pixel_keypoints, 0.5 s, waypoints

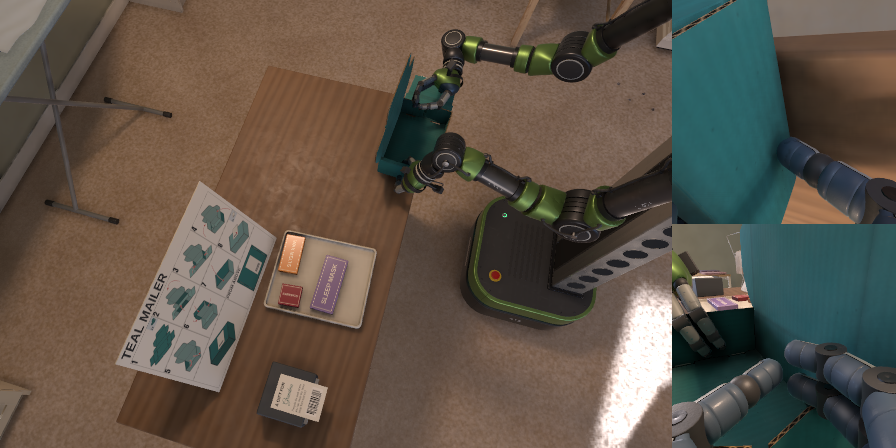R 246 -353 1341, -73 64 -24, -68 -71 19, 1, tips 0 -9 145, 12 9 147, -12 9 147. L 185 -136 1315, -22 -11 97, -52 86 -2, 9, tips 0 5 141, 12 -23 146, -12 -20 147. Base. Camera 1197, -1 -37 -93

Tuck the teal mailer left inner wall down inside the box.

R610287502586326502579316504t500500500i500500500m500499499 L578432506560435505565427505t500500500i500504500m500505499 B500500500
